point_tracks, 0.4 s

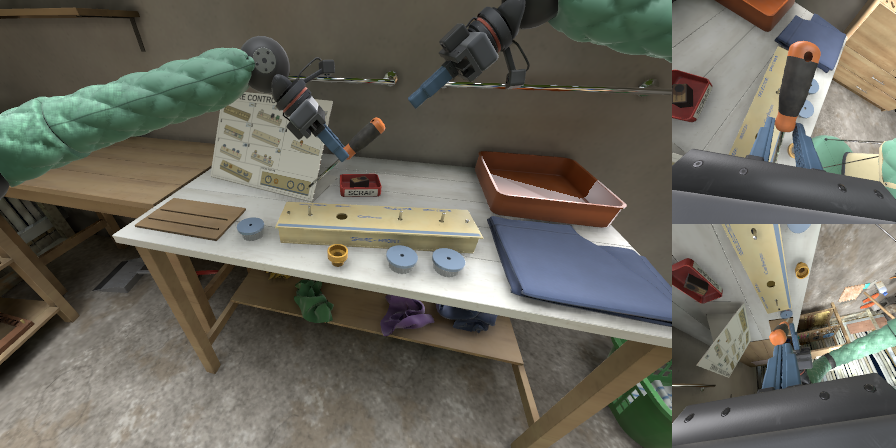R 147 -227 493, -71 54 46, -8 58 -81, 0. L 11 -149 565, 67 64 39, 3 50 -87, 26. Base. Camera 439, 0 -81 -59
0: (478.4, 42.2, 0.438)
1: (415.0, 96.8, 0.502)
2: (416.7, 99.2, 0.485)
10: (299.0, 104.8, 0.518)
11: (341.0, 154.3, 0.545)
12: (339.8, 148.4, 0.585)
base: (0.000, 0.000, 0.000)

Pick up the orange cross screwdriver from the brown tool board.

0: (478.6, 42.2, 0.438)
1: (414.9, 96.6, 0.504)
2: (417.1, 99.5, 0.483)
10: (309.0, 105.3, 0.515)
11: (351.8, 151.8, 0.551)
12: (352.1, 148.2, 0.567)
